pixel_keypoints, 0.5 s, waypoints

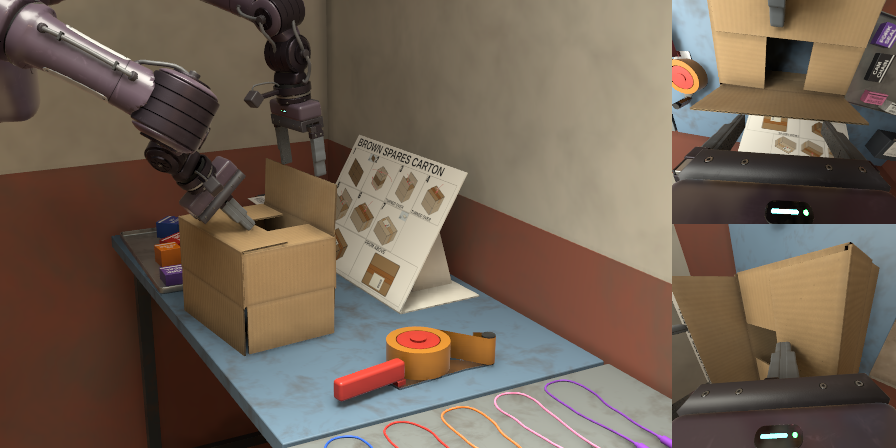R -163 -3 1641, 57 59 57, -61 77 -19, 0. L -63 -115 1705, 12 93 36, -55 -24 80, 110. Base. Camera 1511, -1 -96 -30

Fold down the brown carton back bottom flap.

R367437499413492499406504499 L433346489418431485453452484 B500500500
